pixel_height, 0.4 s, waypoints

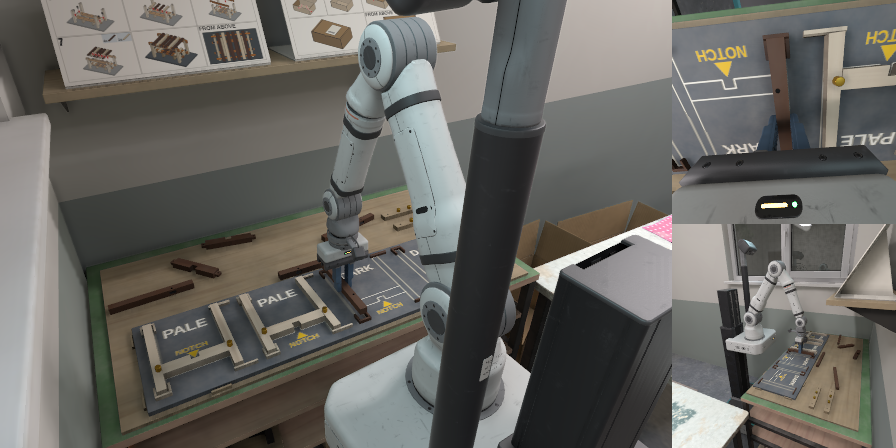R 7 696 882, 0 100 0, -89 0 -45, 17. Base. Camera 751, -1 51 86, 100 1 0

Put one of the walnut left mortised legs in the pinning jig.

R343284052500499500484 B500500500
